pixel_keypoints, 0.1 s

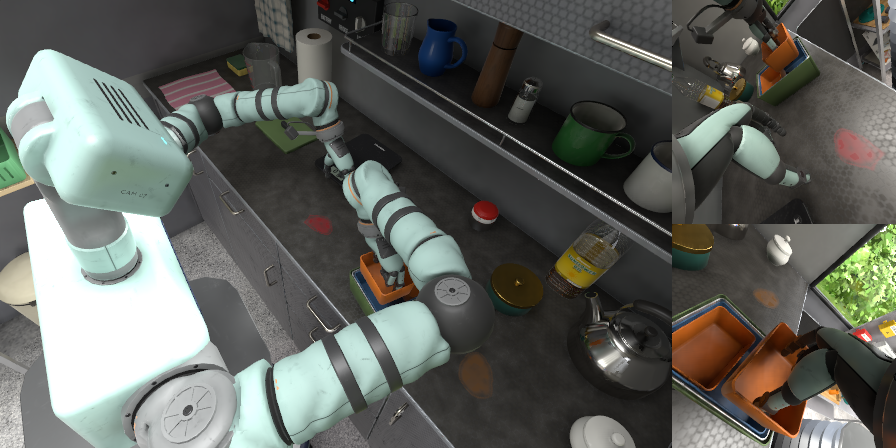R 100 103 765, -6 56 83, 42 77 -49, 44, tips 14 0 106, 16 77 106, 5 37 63. L 5 -99 907, -9 58 81, -70 -62 36, 36, tips 13 -6 105, 13 -72 105, 5 -37 62. Camera 768, 2 -63 -78

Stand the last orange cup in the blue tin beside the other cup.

R560530499539551505558601493t500485496i500509498m500500500 L506382499492426500510449497t500500500i500500500m500500499
